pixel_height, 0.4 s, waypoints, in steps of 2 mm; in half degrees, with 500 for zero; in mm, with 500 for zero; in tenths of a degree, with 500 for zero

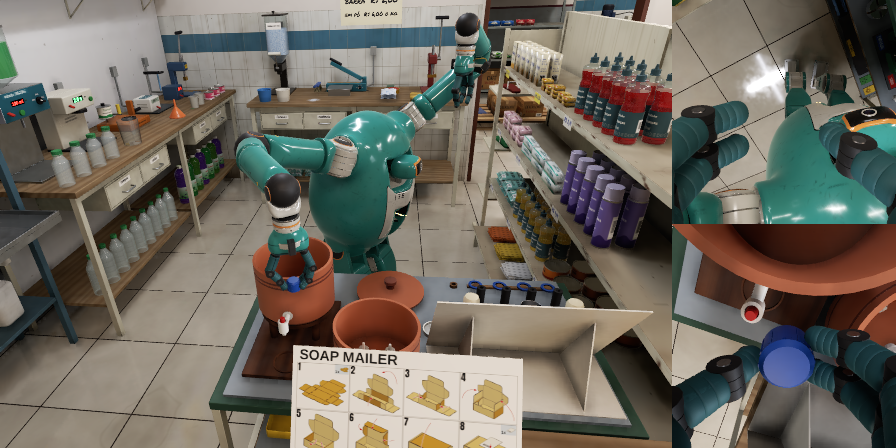R -123 601 846, 0 100 1, 95 -1 30, 24, tips 0 -21 145, 12 21 146, -12 19 146. L 409 355 1521, 0 100 0, -60 0 -80, 43, tips 0 31 145, 12 -30 146, -12 -30 146. Base. Camera 1666, -2 47 88, 100 4 0

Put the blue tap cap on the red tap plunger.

R279300512499489501485t500508497i500492498m500493498 L460100655500500500501t500501501i500499501m500499501 B500500500
